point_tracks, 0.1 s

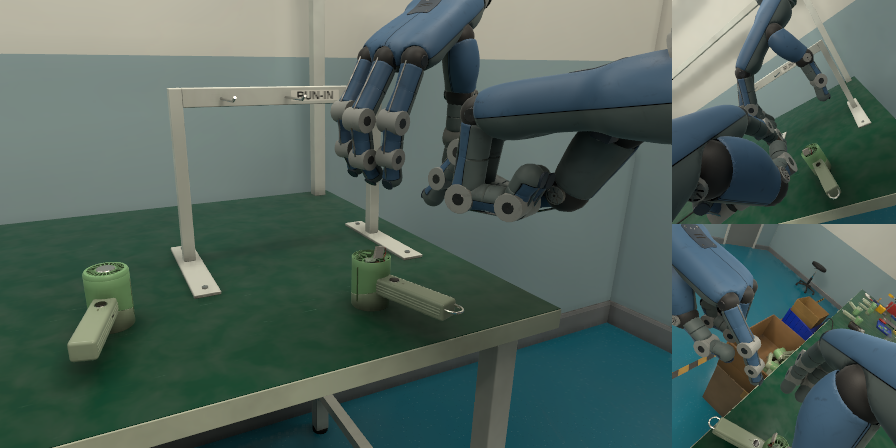R 108 -81 639, -1 96 29, -74 19 -65, 109, tips 26 7 198, 37 142 200, 7 142 199, -22 143 194. L 157 22 490, -23 82 52, 64 53 -56, 0, tips 56 -124 151, 50 -176 193, 10 -65 103, -18 -60 95. Camera 322, 0 -96 -29
0: (425.7, 60.1, 0.604)
1: (449.9, 154.3, 0.681)
2: (385.9, 165.5, 0.598)
3: (0.026, 0.007, 0.198)
4: (0.037, 0.142, 0.200)
5: (0.007, 0.142, 0.199)
6: (-0.022, 0.143, 0.194)
10: (552.0, 132.8, 0.428)
11: (504.6, 251.6, 0.485)
12: (487.8, 240.2, 0.496)
13: (0.056, -0.124, 0.151)
14: (0.050, -0.176, 0.193)
15: (0.010, -0.065, 0.103)
16: (-0.018, -0.060, 0.095)

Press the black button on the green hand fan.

done
